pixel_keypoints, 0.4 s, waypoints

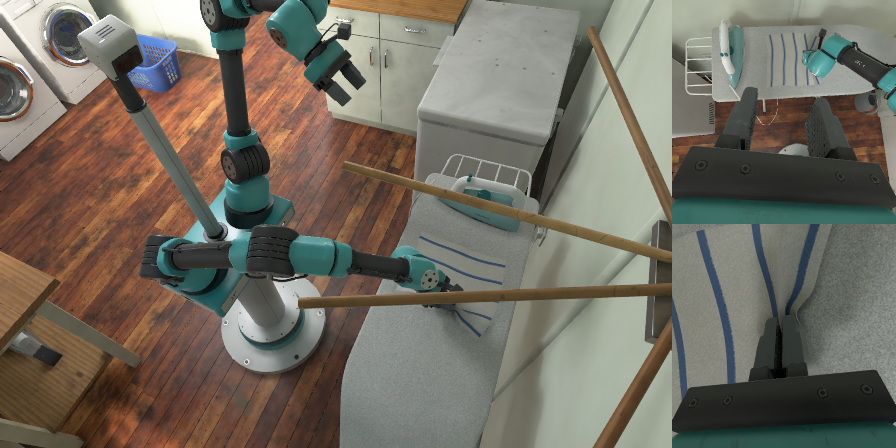R 316 226 1166, 65 64 40, -46 76 -47, 3. L 34 -305 941, 71 66 24, -57 74 -34, 50. Camera 2017, -11 -56 -82

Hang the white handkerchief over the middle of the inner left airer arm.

R586580501611613500609621504 L476240499505314500522285500
